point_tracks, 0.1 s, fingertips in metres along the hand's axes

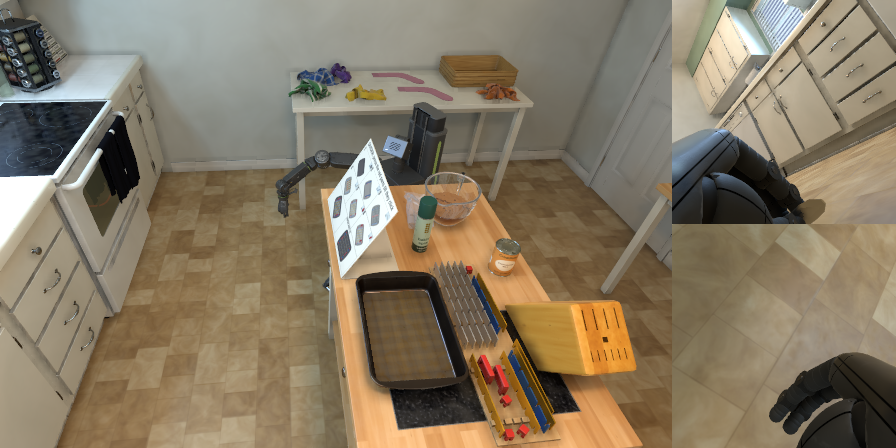R -310 -77 2642, 0 32 95, -4 95 -32, 30, tips 13 18 105, 20 60 105, 5 61 105, -8 34 55, -18 33 50. L -59 357 2410, -69 72 11, 37 21 91, 0, tips 13 -34 103, 20 -42 105, 6 -43 104, -9 -36 47, -18 -36 43. Base. Camera 1894, 3 -77 -64
0: (283.6, 203.9, 2.528)
1: (286.2, 207.1, 2.650)
2: (285.6, 214.5, 2.634)
3 thumb: (0.013, 0.018, 0.105)
4 index: (0.020, 0.060, 0.105)
5 middle: (0.005, 0.061, 0.105)
6 ring: (-0.008, 0.034, 0.055)
7 little: (-0.018, 0.033, 0.050)
10: (339.1, 270.4, 2.396)
11: (325.4, 285.2, 2.419)
12: (324.0, 285.0, 2.401)
13 thumb: (0.013, -0.034, 0.103)
14 index: (0.020, -0.042, 0.105)
15 middle: (0.006, -0.043, 0.104)
16 ring: (-0.009, -0.036, 0.047)
17 little: (-0.018, -0.036, 0.043)
base: (0.000, 0.000, 0.000)

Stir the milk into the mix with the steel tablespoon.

5 middle: (0.005, 0.060, 0.106)
6 ring: (-0.008, 0.033, 0.055)
10: (339.1, 270.4, 2.397)
11: (325.4, 285.2, 2.419)
12: (324.0, 285.0, 2.401)
13 thumb: (0.017, -0.068, 0.082)
14 index: (0.014, -0.022, 0.093)
15 middle: (0.003, -0.026, 0.093)
16 ring: (-0.009, -0.036, 0.046)
